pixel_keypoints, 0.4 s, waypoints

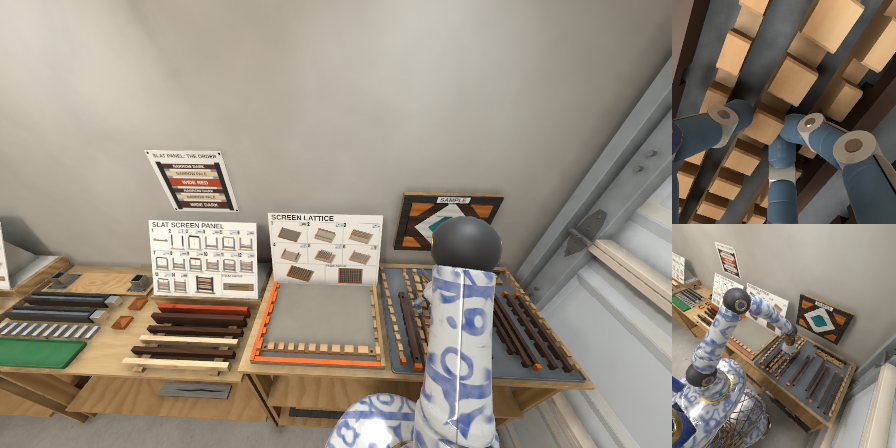R 330 310 785, 0 80 60, 100 5 -7, 12, tips 0 -30 146, 6 2 147, -5 2 147. Base. Camera 748, 0 -80 -60

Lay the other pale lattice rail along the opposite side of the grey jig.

R607578425590614431604614434t500525488i468483471m532483471
